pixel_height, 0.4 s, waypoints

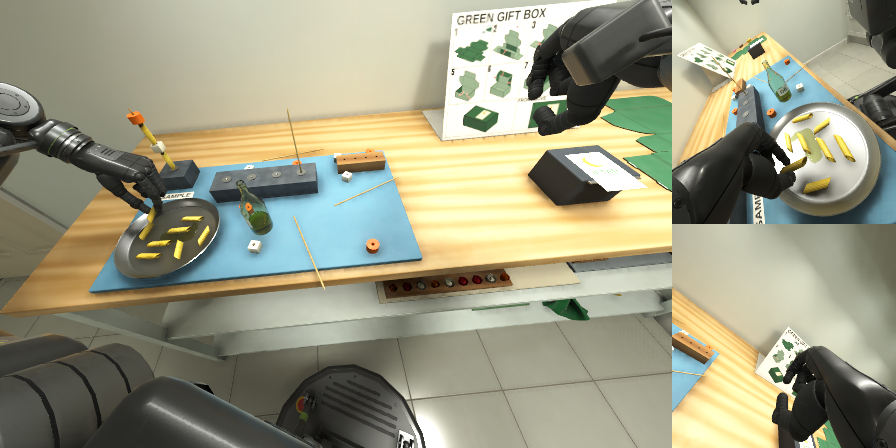R 236 143 280, 12 89 44, 1 -45 89, 5, tips 17 32 106, 18 62 108, 6 43 74, -10 40 66, -22 39 59. L -413 334 324, 2 99 -16, -99 0 -14, 2, tips 15 -34 125, 16 -57 125, 6 -44 73, -9 -41 64, -21 -39 58. Base. Head 20 43. Camera 397, -4 79 62, 100 5 0

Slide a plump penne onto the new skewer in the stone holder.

R533108255500500500501t500500500i500500500m500500500r500500500l500500500 L154190101513507495498t500497499i500502499m500500500r500500500l499500501 B500500500
